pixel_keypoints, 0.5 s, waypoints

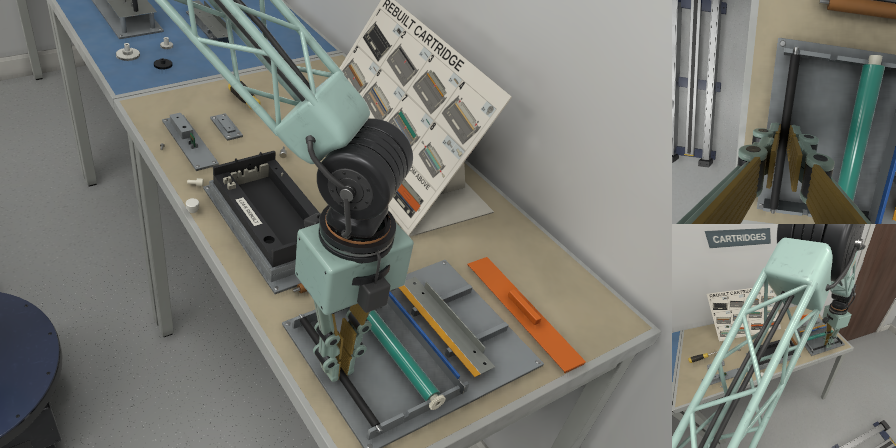R 3 193 965, -9 75 66, 86 -28 43, 11. Base. Camera 818, 8 -75 -66

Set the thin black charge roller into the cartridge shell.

R511585478495680480511669479 B500500500
